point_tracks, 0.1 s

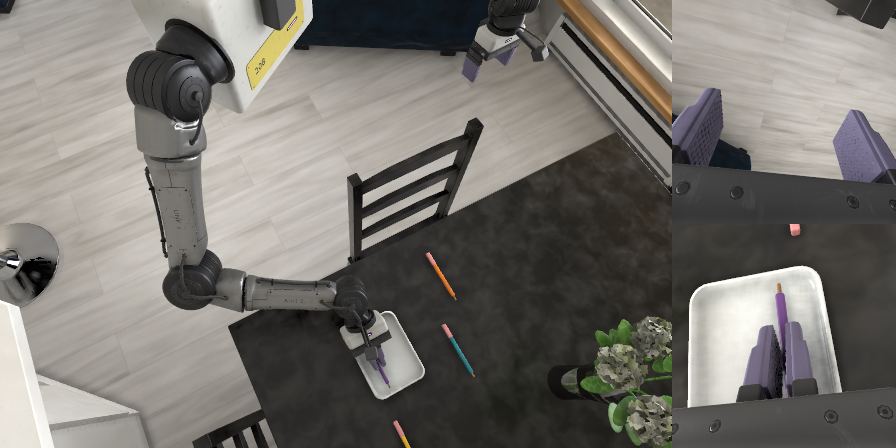R 92 308 950, 36 88 32, -89 42 -17, 8. L 353 -374 984, -2 47 88, -84 47 -27, 94. Base. Camera 1774, 1 -35 -94
0: (357.5, 316.1, 0.912)
1: (380.8, 355.7, 0.953)
2: (370.1, 361.6, 0.948)
10: (504.5, 18.0, 0.878)
11: (467.1, 73.2, 0.969)
12: (503.1, 55.1, 0.999)
base: (0.000, 0.000, 0.000)

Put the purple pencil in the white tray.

0: (357.3, 316.7, 0.919)
1: (382.3, 354.9, 0.961)
2: (367.9, 362.8, 0.955)
10: (504.6, 17.9, 0.878)
11: (467.1, 73.1, 0.968)
12: (503.2, 54.9, 0.999)
